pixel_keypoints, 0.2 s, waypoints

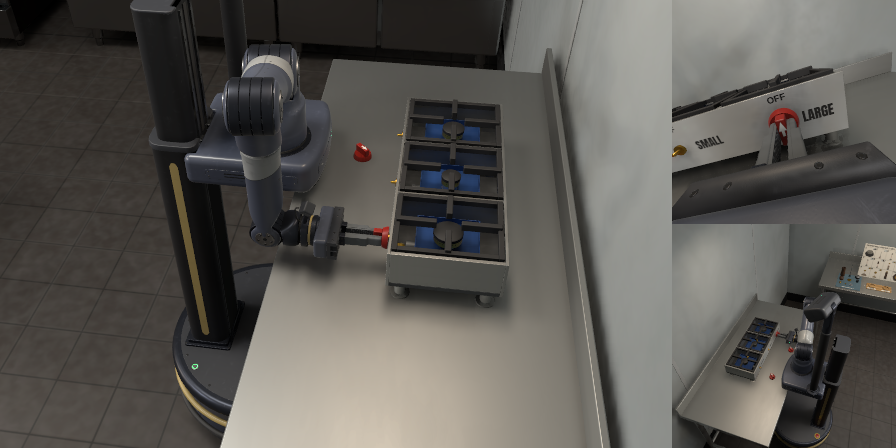R 82 26 1485, 99 10 -11, -15 67 -73, 12. Base. Camera 1095, 0 -74 -67

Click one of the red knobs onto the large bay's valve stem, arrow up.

R481508500540507503537528497 B500500500
